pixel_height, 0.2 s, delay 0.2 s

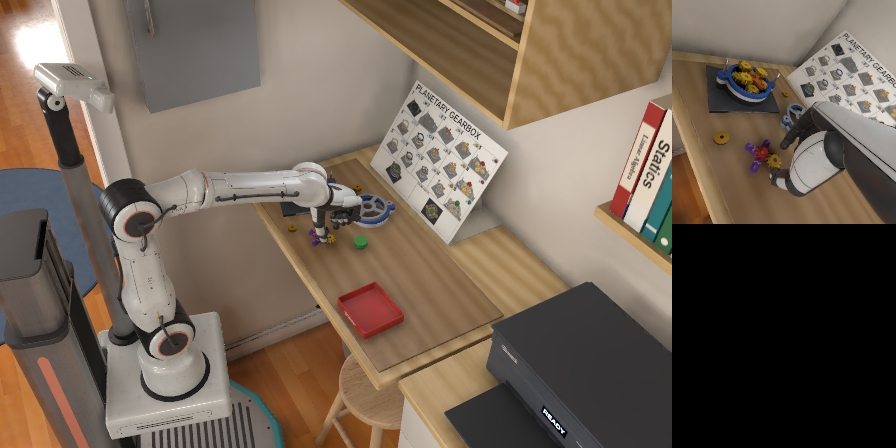R -4 1194 1314, 1 100 0, 51 -1 86, 22, tips 22 36 176, 22 97 178, 8 62 106, -14 57 94, -30 55 85. Base. Camera 1245, 1 67 75, 100 -1 0

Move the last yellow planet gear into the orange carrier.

R329231044500499500499t500500500i500500500m500500500r500500500l500500499 B500500500
